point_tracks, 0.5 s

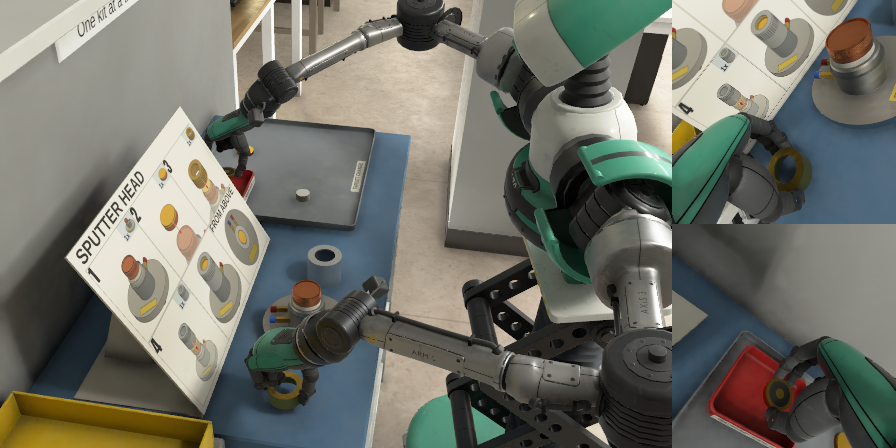R -220 -109 1400, -4 81 58, -99 -11 9, 31, tips 16 24 124, 24 71 125, 6 70 125, -11 43 57, -22 41 52. L -71 232 981, -3 82 58, 84 34 -43, 44, tips 15 -18 124, 24 -76 125, 7 -76 125, -10 -43 56, -22 -42 51. Base. Camera 1643, 3 -81 -58
0: (222.5, 115.4, 1.330)
1: (238.4, 170.2, 1.397)
2: (213.7, 167.6, 1.402)
3: (0.016, 0.024, 0.124)
4: (0.024, 0.071, 0.125)
5: (0.006, 0.070, 0.125)
6: (-0.011, 0.043, 0.057)
7: (-0.022, 0.041, 0.052)
10: (284.0, 324.4, 0.912)
11: (303.1, 396.4, 0.967)
12: (266.7, 376.8, 0.994)
13: (0.015, -0.018, 0.124)
14: (0.024, -0.076, 0.125)
15: (0.007, -0.076, 0.125)
16: (-0.010, -0.043, 0.056)
17: (-0.022, -0.042, 0.051)
base: (0.000, 0.000, 0.000)

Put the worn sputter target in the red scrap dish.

0: (222.6, 123.7, 1.336)
1: (234.7, 177.5, 1.404)
2: (217.2, 175.5, 1.407)
3: (0.017, 0.037, 0.121)
4: (0.023, 0.064, 0.124)
5: (0.006, 0.064, 0.123)
7: (-0.021, 0.041, 0.052)
10: (284.2, 324.5, 0.912)
11: (299.0, 394.1, 0.970)
12: (271.1, 379.1, 0.991)
13: (0.018, -0.046, 0.117)
14: (0.022, -0.061, 0.122)
15: (0.007, -0.064, 0.122)
17: (-0.021, -0.041, 0.051)
